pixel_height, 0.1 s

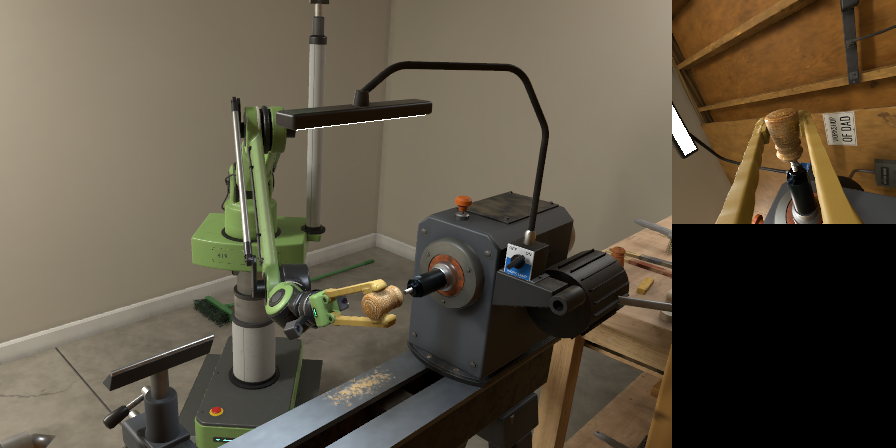R 89 431 860, 61 -42 -68, 32 91 -27, 40. Camera 633, 1 33 95, 100 -4 0

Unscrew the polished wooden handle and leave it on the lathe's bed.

R367309191512498489490
